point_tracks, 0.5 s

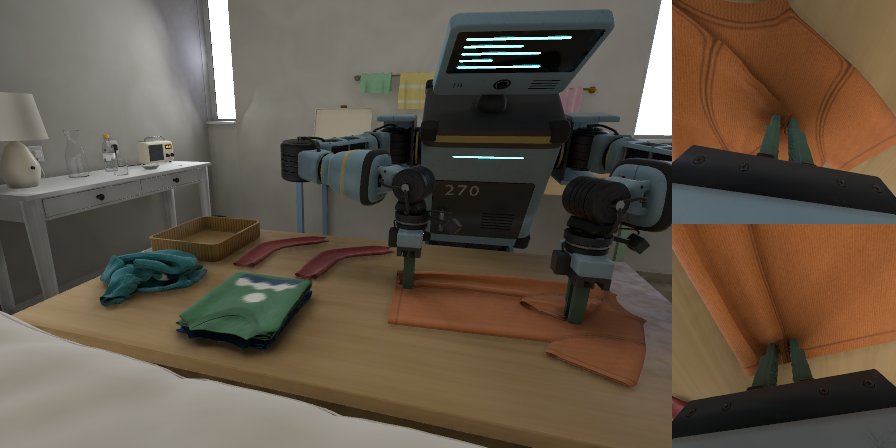R 156 121 815, 0 96 27, -25 26 -93, 17. L 421 160 675, 0 96 28, -24 27 -93, 12. Base. Camera 354, 0 -96 -27
0: (410.6, 225.7, 0.783)
1: (408.2, 276.1, 0.833)
2: (406.8, 283.1, 0.798)
10: (584.3, 249.3, 0.642)
11: (575.4, 317.5, 0.660)
12: (569.2, 308.6, 0.690)
base: (0.000, 0.000, 0.000)

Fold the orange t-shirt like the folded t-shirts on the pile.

0: (410.5, 225.7, 0.789)
1: (407.8, 276.6, 0.834)
2: (407.0, 281.2, 0.811)
10: (582.9, 249.2, 0.647)
11: (573.5, 315.6, 0.669)
12: (568.9, 309.2, 0.692)
